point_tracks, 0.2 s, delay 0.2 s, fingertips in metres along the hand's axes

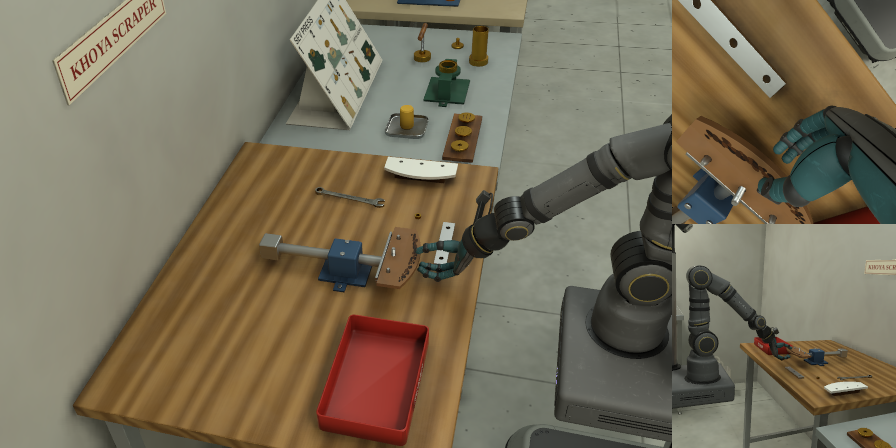R 171 68 1415, -93 2 36, 25 77 59, 28, tips 13 19 105, 18 60 105, 4 59 105. Base. Camera 1023, -6 -77 -63
0: (483.0, 257.3, 1.372)
1: (419.5, 248.6, 1.401)
2: (423.8, 266.6, 1.429)
3 thumb: (0.013, 0.019, 0.105)
4 index: (0.018, 0.060, 0.105)
5 middle: (0.004, 0.059, 0.105)
base: (0.000, 0.000, 0.000)

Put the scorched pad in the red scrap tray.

0: (470.3, 263.6, 1.389)
1: (408.6, 247.9, 1.407)
2: (409.4, 265.9, 1.436)
4 index: (0.018, 0.059, 0.105)
5 middle: (0.003, 0.059, 0.105)
